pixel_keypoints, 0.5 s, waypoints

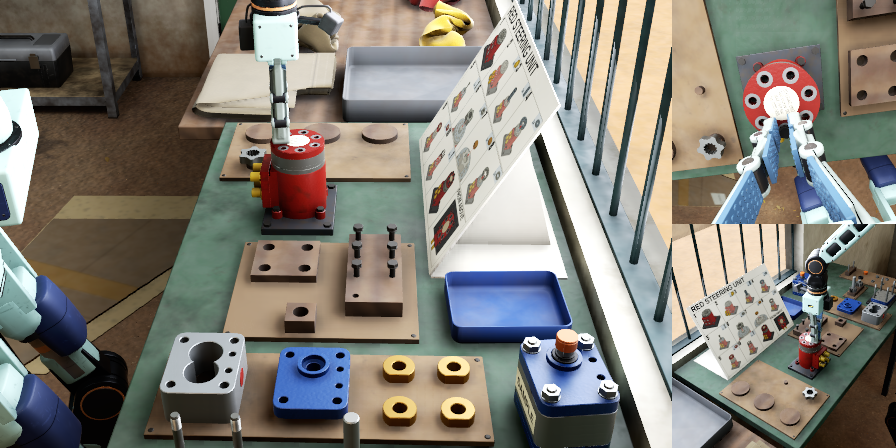R -83 -145 1279, 1 85 53, 8 53 -84, 12. Base. Camera 1527, -2 -85 -53

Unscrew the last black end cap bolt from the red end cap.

R437239504434350496450354511 B500500500
